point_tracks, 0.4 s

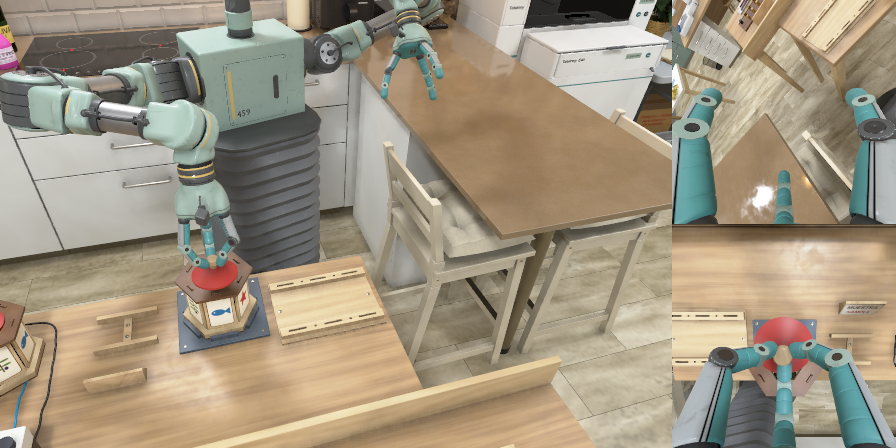R -225 63 881, 6 92 39, -97 -4 25, 14, tips 0 -16 145, 12 7 144, -13 8 144. L 197 -326 1163, 13 99 -9, -99 14 8, 142, tips 0 82 147, 71 -41 147, -71 -41 147. Camera 808, 2 -78 -63
0: (199.7, 195.6, 0.835)
1: (219.3, 258.7, 0.877)
2: (202.1, 257.5, 0.886)
3: (0.000, -0.016, 0.145)
4: (0.012, 0.007, 0.144)
5: (-0.013, 0.008, 0.144)
10: (410.3, 38.7, 1.174)
11: (383.8, 92.1, 1.170)
12: (451.7, 81.1, 1.156)
13: (0.000, 0.082, 0.147)
14: (0.071, -0.041, 0.147)
15: (-0.071, -0.041, 0.147)

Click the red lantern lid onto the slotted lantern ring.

0: (199.6, 195.1, 0.888)
1: (217.8, 254.5, 0.931)
2: (201.9, 253.3, 0.939)
3: (0.000, 0.007, 0.131)
4: (-0.017, -0.009, 0.122)
5: (0.016, -0.009, 0.122)
10: (410.2, 38.7, 1.174)
11: (383.8, 92.0, 1.170)
12: (451.7, 81.0, 1.156)
